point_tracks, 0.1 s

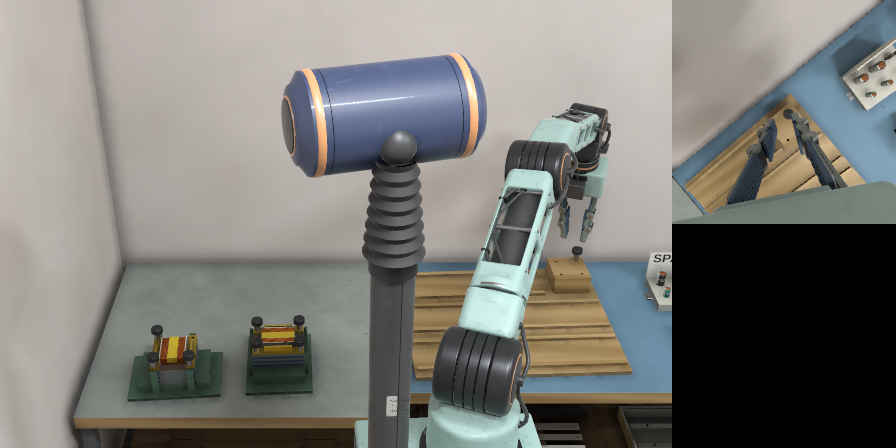R 500 11 1970, 10 72 68, 92 20 -34, 28. Base. Camera 1170, -1 -85 -52
0: (578.6, 185.3, 1.888)
1: (562.6, 225.9, 1.978)
2: (585.5, 230.7, 1.962)
base: (0.000, 0.000, 0.000)

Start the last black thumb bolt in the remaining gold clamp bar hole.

0: (582.2, 190.6, 1.900)
1: (566.7, 230.3, 1.992)
2: (589.3, 235.3, 1.975)
